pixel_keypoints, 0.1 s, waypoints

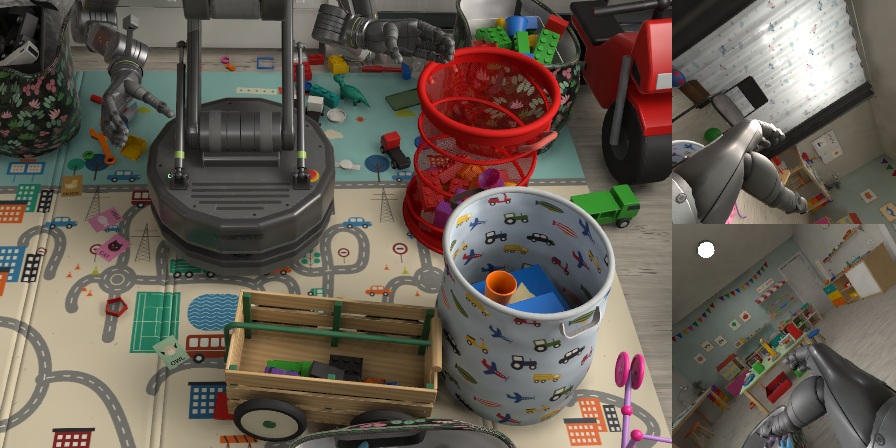R -357 -191 1645, 70 63 -34, -67 41 -62, 91, tips 15 -6 124, 21 99 125, 4 101 125, -12 101 122, -28 100 104. L 162 -320 1626, 38 59 -71, -92 29 -26, 91, tips 15 6 124, 21 -99 125, 4 -101 125, -13 -101 122, -28 -100 104. Camera 1969, 5 -66 -75

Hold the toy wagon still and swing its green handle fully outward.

R279303507337346503298371511t500512500i500488500m500488500r500488500l500495502 L557212508557268512606246505t500495500i500505500m500505500r500505500l500505502
